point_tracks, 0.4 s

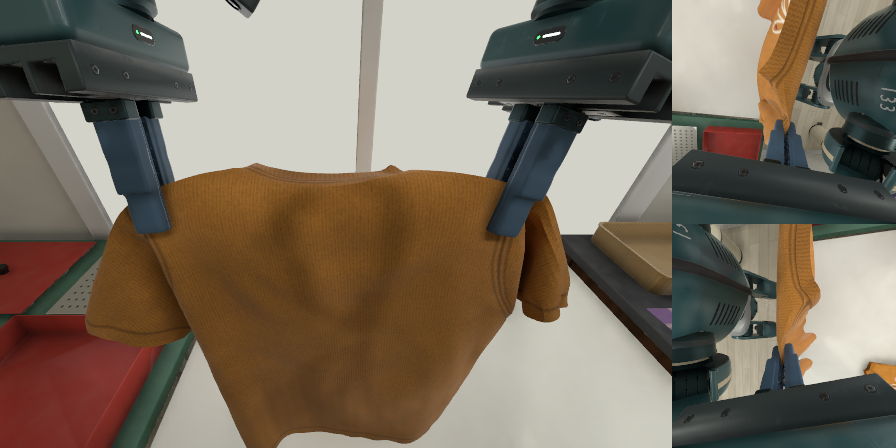R 117 -7 210, -25 91 33, -25 -39 89, 4. L -127 -8 208, 8 94 34, -2 34 -94, 3. Base. Head 0 35. Camera 1358, 0 -82 -57
0: (588.5, 23.0, 0.171)
1: (512.4, 220.1, 0.200)
2: (487.4, 208.0, 0.221)
10: (94.3, 10.9, 0.168)
11: (144.9, 216.5, 0.198)
12: (164.0, 206.6, 0.219)
base: (0.000, 0.000, 0.000)
head: (-0.001, 0.611)

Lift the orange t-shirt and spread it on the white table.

0: (641.4, 68.5, 0.146)
1: (548.5, 290.0, 0.168)
2: (511.5, 267.9, 0.191)
10: (45.4, 46.2, 0.141)
11: (102.9, 283.1, 0.164)
12: (133.2, 263.8, 0.188)
